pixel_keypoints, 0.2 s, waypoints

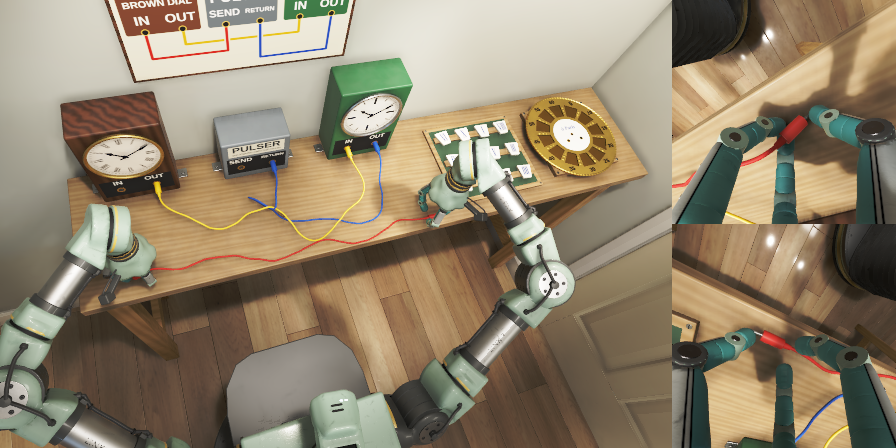R 237 -27 1128, -18 43 88, -95 16 -28, 38, tips 0 -39 147, 18 11 147, -18 10 147. L -411 106 979, -11 42 90, -96 20 -21, 17, tips 0 36 147, 7 -2 147, -6 -2 146. Base. Camera 995, 14 -43 -89

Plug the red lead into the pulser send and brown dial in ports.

R614447502605480503582486501t500500500i500500500m500500500 L292542502299576502320569503t500503498i499499500m500498500 B500500500
